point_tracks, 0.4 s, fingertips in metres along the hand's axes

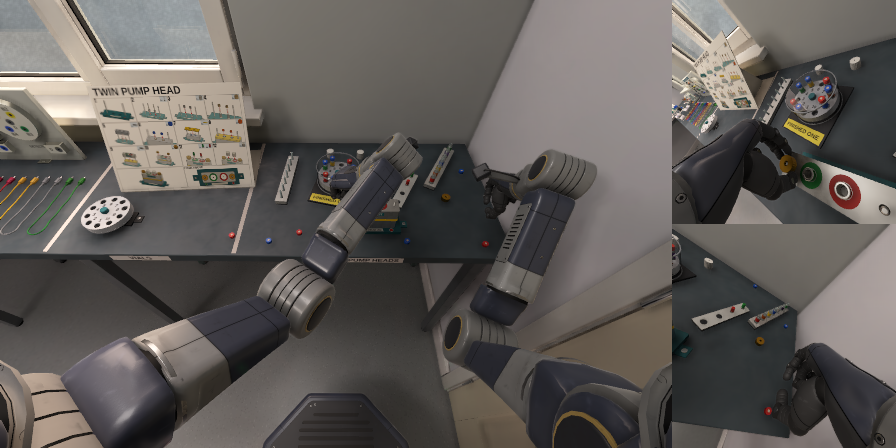R 363 -36 670, 0 62 78, 24 -76 61, 5, tips 17 32 107, 18 62 108, 6 43 74, -9 40 66, -21 39 59. L 39 -61 725, 0 62 78, 73 53 -42, 26, tips 16 -26 124, 23 -67 125, 6 -67 125, -10 -41 64, -22 -40 58. Base. Head 0 52. Camera 635, 0 -61 -79
0: (510.3, 169.5, 0.577)
1: (486.1, 212.0, 0.663)
2: (485.1, 204.3, 0.678)
3 thumb: (0.017, 0.032, 0.107)
4 index: (0.018, 0.062, 0.108)
5 middle: (0.006, 0.043, 0.074)
6 ring: (-0.009, 0.040, 0.066)
7 little: (-0.021, 0.039, 0.059)
10: (352.2, 163.1, 0.630)
11: (356.7, 203.8, 0.715)
12: (343.5, 195.1, 0.734)
13 thumb: (0.016, -0.026, 0.124)
14 index: (0.023, -0.067, 0.125)
15 middle: (0.006, -0.067, 0.125)
16 ring: (-0.010, -0.041, 0.064)
17 little: (-0.022, -0.040, 0.058)
base: (0.000, 0.000, 0.000)
head: (0.001, 0.907)

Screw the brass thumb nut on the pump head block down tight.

0: (510.3, 169.5, 0.576)
1: (486.0, 211.9, 0.663)
2: (485.1, 204.4, 0.678)
3 thumb: (0.017, 0.033, 0.106)
7 little: (-0.021, 0.039, 0.060)
10: (352.4, 162.7, 0.629)
11: (358.0, 202.1, 0.717)
12: (341.8, 196.4, 0.729)
13 thumb: (0.016, -0.027, 0.124)
15 middle: (0.007, -0.067, 0.124)
16 ring: (-0.010, -0.041, 0.065)
17 little: (-0.022, -0.040, 0.059)
